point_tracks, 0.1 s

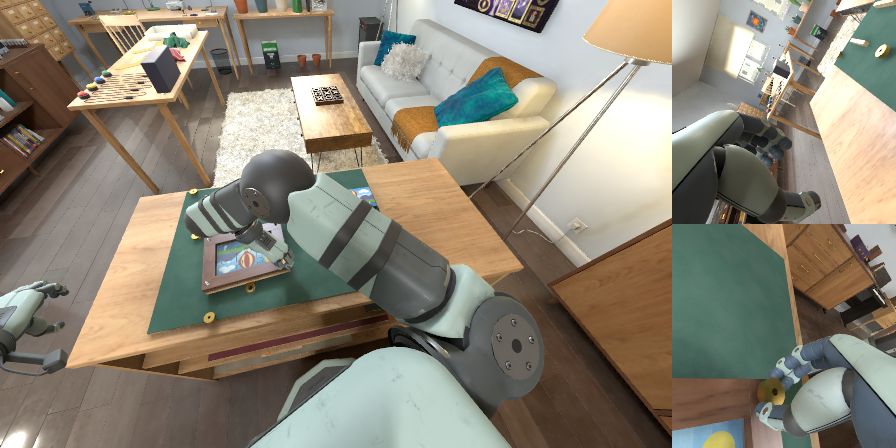R -147 99 606, 0 61 79, 90 34 -27, 21, tips 13 22 104, 20 56 105, 6 55 105, -8 34 55. L -533 163 431, -31 33 89, 27 93 -25, 47, tips 12 -10 104, 17 -69 105, 3 -69 105, -11 -69 102. Base. Head -34 52. Camera 600, 0 -61 -79
0: (270.4, 234.1, 0.511)
1: (274.5, 256.6, 0.611)
2: (287.0, 262.4, 0.600)
3: (0.013, 0.022, 0.104)
4: (0.020, 0.056, 0.105)
5: (0.006, 0.055, 0.105)
6: (-0.008, 0.034, 0.055)
10: (-7.9, 308.4, 0.324)
11: (56.9, 326.1, 0.422)
12: (58.2, 290.5, 0.439)
13: (0.012, -0.010, 0.104)
14: (0.017, -0.069, 0.105)
15: (0.003, -0.069, 0.105)
16: (-0.011, -0.069, 0.102)
base: (0.000, 0.000, 0.000)
head: (-0.589, 0.911)

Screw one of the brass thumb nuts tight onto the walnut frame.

0: (270.0, 234.1, 0.511)
1: (277.1, 257.2, 0.611)
2: (283.9, 261.6, 0.602)
3: (0.014, 0.037, 0.100)
4: (0.019, 0.051, 0.104)
5: (0.005, 0.050, 0.103)
6: (-0.008, 0.034, 0.052)
10: (-7.9, 308.4, 0.324)
11: (56.8, 326.3, 0.422)
12: (58.2, 290.5, 0.439)
13: (0.012, -0.009, 0.105)
14: (0.018, -0.070, 0.105)
15: (0.003, -0.069, 0.106)
